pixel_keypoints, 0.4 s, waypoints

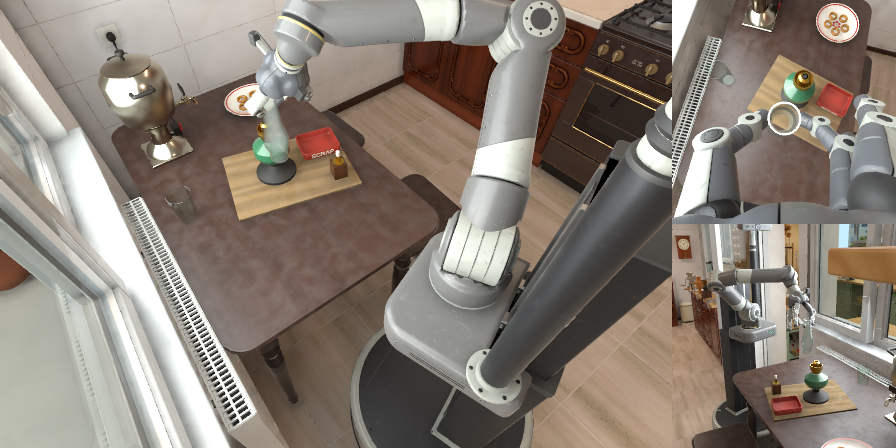R -157 -286 940, -36 21 91, 69 -59 41, 33, tips 0 -30 175, 30 99 175, 0 26 178, -30 99 175. Base. Camera 1656, -5 -62 -78

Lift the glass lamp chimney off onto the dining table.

R461369588443405580453393573t500524491i500500500m500465484r500500500 B500500500
